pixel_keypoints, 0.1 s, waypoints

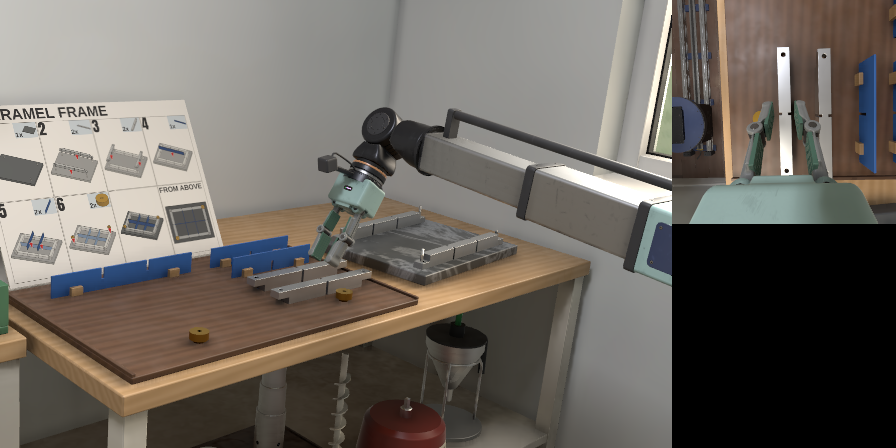R -16 48 1510, -46 87 -17, -70 -24 67, 27. Base. Camera 521, 9 -96 -26

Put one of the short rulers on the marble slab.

R522448500499548500479536500 B500500500
